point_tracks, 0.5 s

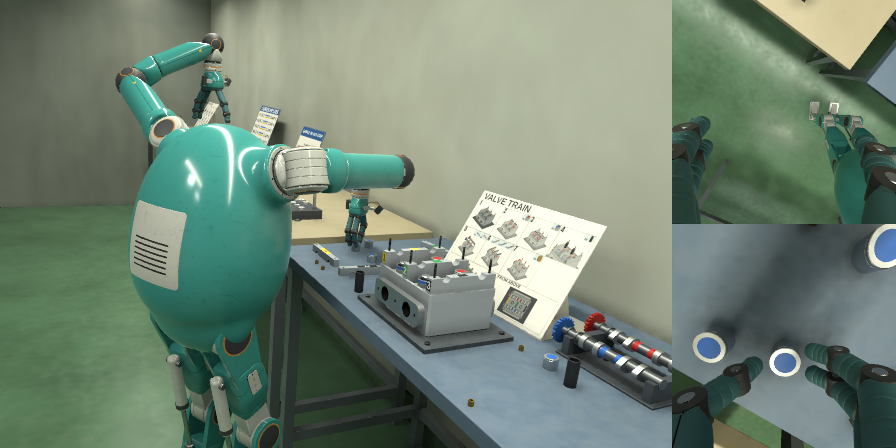R 68 55 1888, -7 97 24, -44 19 -88, 38, tips 0 -28 146, 12 27 146, -12 27 146. L -421 -364 1929, -7 97 24, 81 20 -56, 126, tips 0 75 145, 12 -74 147, -12 -74 147. Base. Camera 1400, 7 -97 -24
0: (358.4, 204.2, 1.859)
1: (359.1, 237.6, 1.914)
2: (352.0, 241.3, 1.863)
3: (0.000, -0.028, 0.146)
4: (0.012, 0.027, 0.146)
5: (-0.012, 0.027, 0.146)
10: (211.6, 79.1, 1.900)
11: (226.0, 117.6, 1.888)
12: (196.5, 113.6, 1.970)
13: (0.000, 0.075, 0.145)
14: (0.012, -0.074, 0.147)
15: (-0.012, -0.074, 0.147)
base: (0.000, 0.000, 0.000)

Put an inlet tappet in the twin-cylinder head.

0: (358.4, 205.6, 1.860)
1: (358.2, 239.4, 1.909)
2: (352.8, 242.3, 1.870)
3: (0.000, -0.024, 0.146)
4: (0.012, 0.020, 0.146)
5: (-0.012, 0.017, 0.146)
10: (211.5, 79.1, 1.900)
11: (226.0, 117.5, 1.888)
12: (196.5, 113.5, 1.970)
